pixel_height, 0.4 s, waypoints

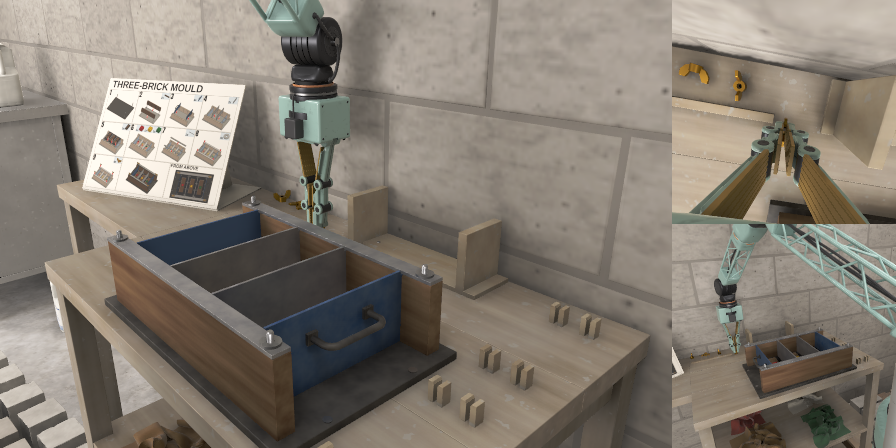R -44 408 1123, 0 100 0, 69 0 -73, 4. Base. Camera 448, -1 35 94, 100 2 0

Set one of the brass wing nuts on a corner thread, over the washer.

R313179119500500500496 B500500500
